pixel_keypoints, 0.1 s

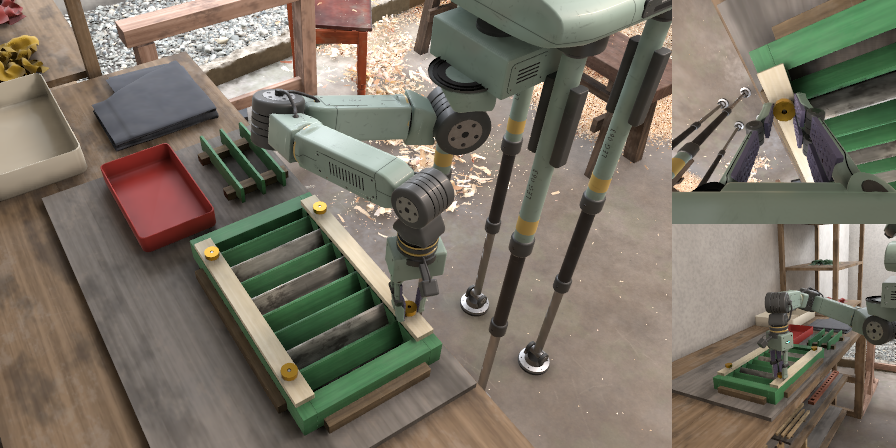R 125 136 1107, 0 71 71, -98 14 -13, 25. Base. Camera 981, 0 -71 -71

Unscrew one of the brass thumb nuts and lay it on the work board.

R578548499576614500568623497 B500500500
